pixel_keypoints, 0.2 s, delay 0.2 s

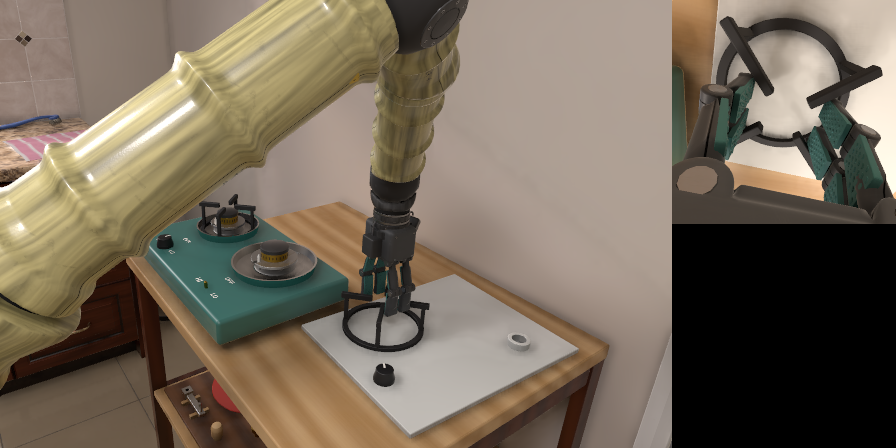R 90 132 1002, -3 92 39, 54 35 -77, 61. Camera 602, 3 -91 -40

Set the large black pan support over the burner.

R552506494537584490559608500
